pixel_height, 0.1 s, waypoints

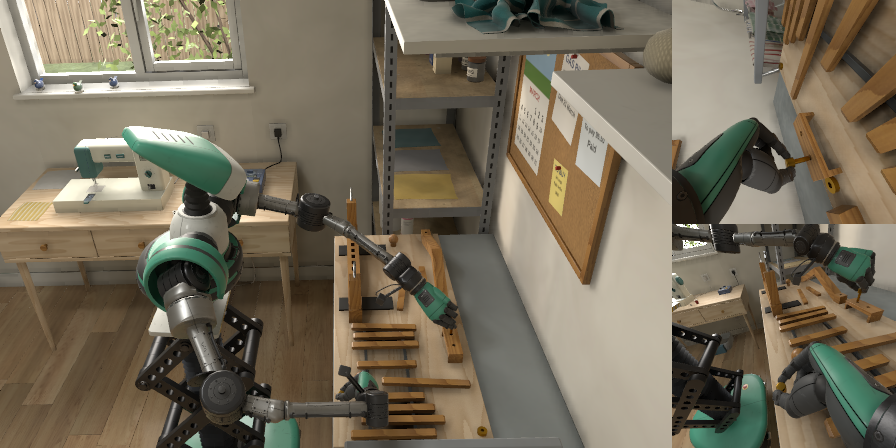R -18 1123 1021, -61 71 35, 50 0 87, 3, tips 15 33 124, 16 58 126, 7 44 68, -10 40 60, -21 40 54. L 290 1094 1241, 69 71 18, -25 0 97, 4, tips 15 -32 125, 16 -58 126, 6 -44 68, -10 -40 60, -21 -39 54. Base. Camera 1185, -2 52 85, 100 3 0

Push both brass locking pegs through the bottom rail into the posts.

R341387069499498496498t501511496i502488496m500500497r500501497l500500498 L450319099500500500496t501493498i501507498m500499498r500500499l500500500 B500501500
